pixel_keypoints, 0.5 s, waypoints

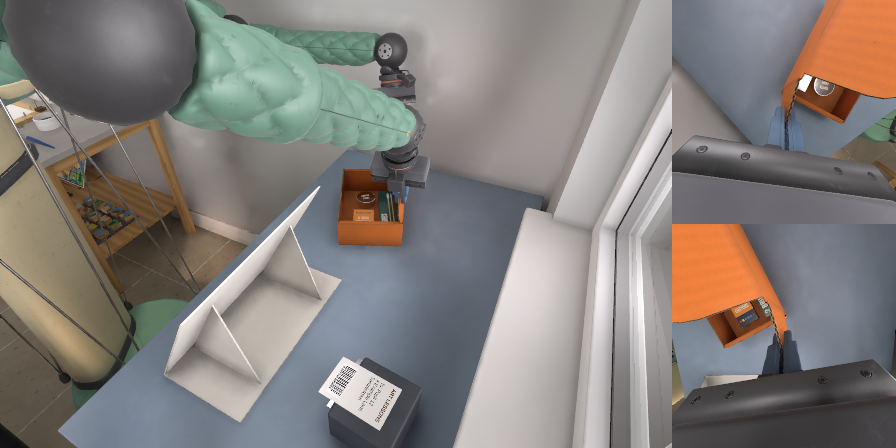R 144 -60 875, 16 52 84, 94 18 -29, 2. L 166 -260 1110, 11 93 36, -98 16 -11, 2. Base. Camera 700, -4 -77 -64

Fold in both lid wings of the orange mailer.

R548401519554454510559458508 L545298493551364496555362499
